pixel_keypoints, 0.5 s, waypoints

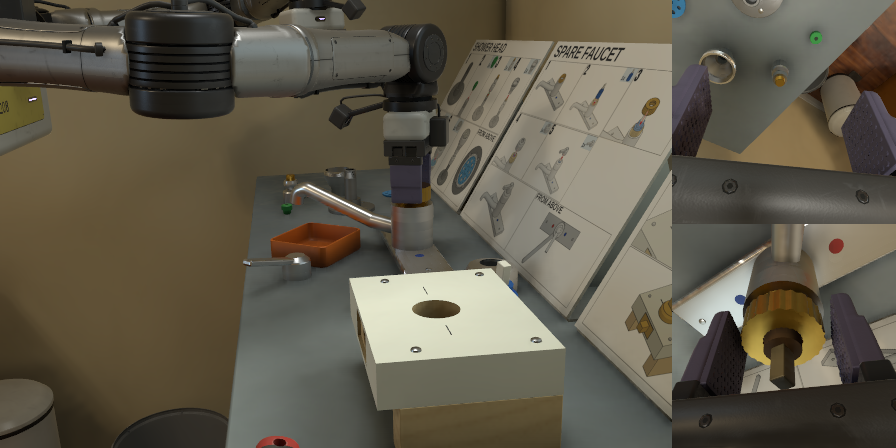R 100 -48 930, 5 96 26, 27 -26 93, 61. L -32 -241 1142, 8 98 21, -85 18 -50, 94. Camera 294, -4 -96 -26

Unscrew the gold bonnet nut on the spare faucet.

R572308500545449532603441469
